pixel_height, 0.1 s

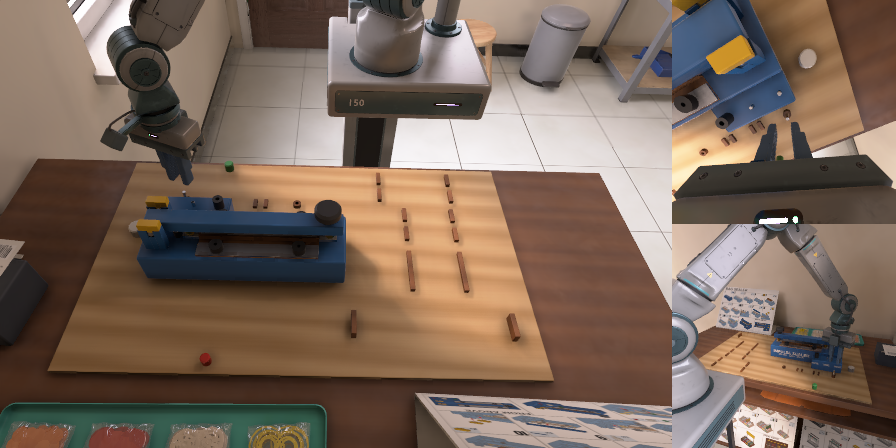R -264 558 563, 1 100 0, -93 0 38, 20. Base. Camera 646, 2 77 63, 100 -3 0

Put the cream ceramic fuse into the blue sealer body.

R180182065500497501500 B500500500
